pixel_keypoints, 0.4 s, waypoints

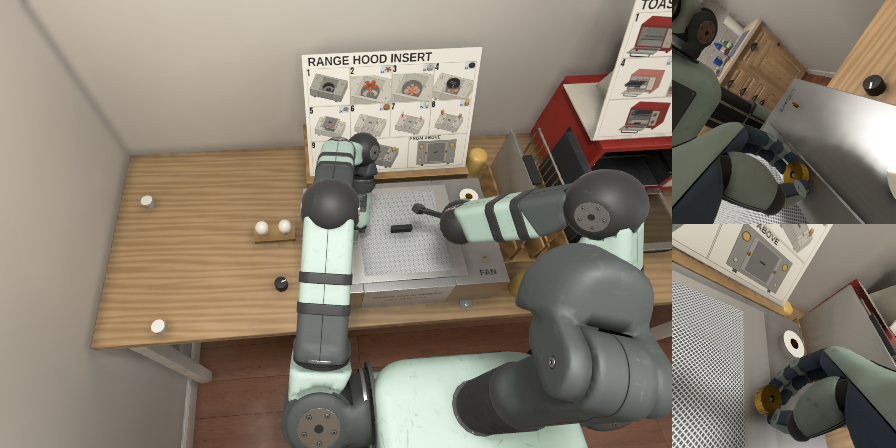R 283 1 956, -2 49 87, 61 -69 39, 9, tips 4 28 103, 20 52 105, 5 48 103, -9 36 47. L 36 14 942, -1 49 87, 6 -87 49, 18, tips 15 -25 104, 20 -56 105, 5 -56 105, -9 -36 47. Base. Camera 975, 1 -49 -87

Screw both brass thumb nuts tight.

R632458500612507499620491501t508495500i500507500m500511501r500500505 L518467500515495502514520498t500502500i500498500m500499500r500500500 B500500500
